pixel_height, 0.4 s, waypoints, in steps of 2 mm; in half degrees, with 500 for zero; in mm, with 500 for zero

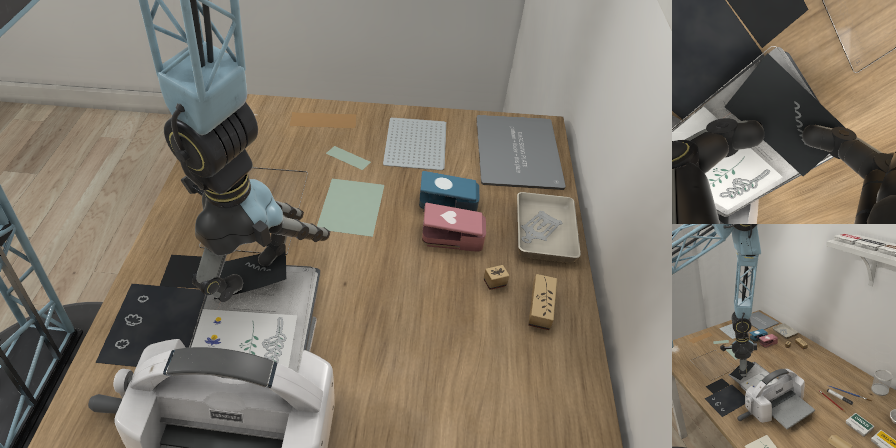R -137 719 626, 6 100 7, 70 -9 71, 36, tips 0 -31 158, 30 122 159, 0 28 159, -30 121 160. Camera 1557, -1 70 71, 100 1 0

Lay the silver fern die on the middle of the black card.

R257269417517500484497t500502500i500494505m500498500r500498502
